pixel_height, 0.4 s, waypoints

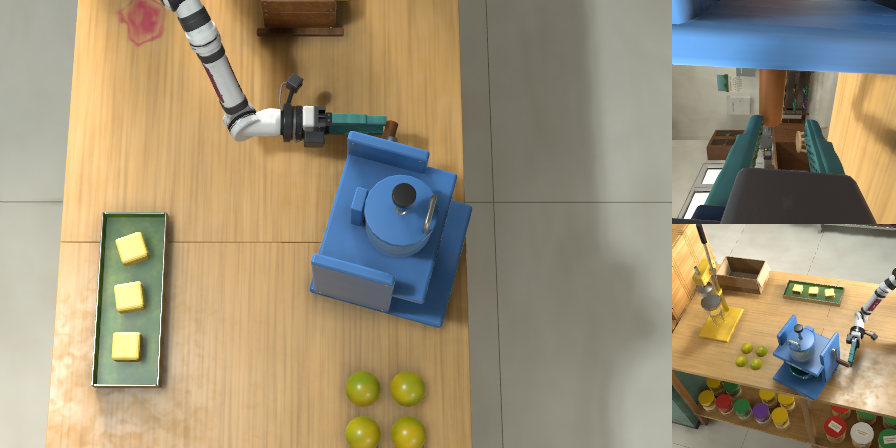R 64 1849 705, 100 9 1, -9 100 3, 36. Camera 1954, -1 96 27, 100 1 0

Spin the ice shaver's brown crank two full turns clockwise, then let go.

R404129106500501500499
